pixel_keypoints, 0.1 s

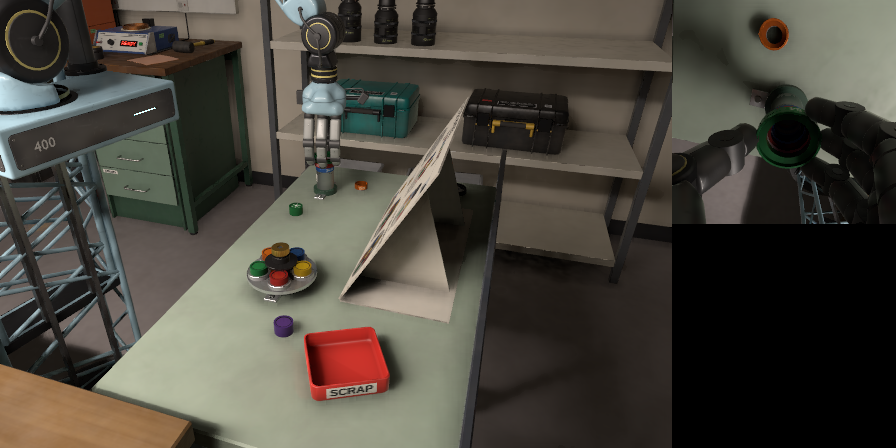R -27 -173 1235, 0 87 49, -11 49 -87, 53, tips 0 -35 175, 30 27 176, 0 41 178, -30 28 177. Camera 553, -1 -87 -49

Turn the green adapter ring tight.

R488320499494387490483398506t500521494i500496499m500479496r500495499
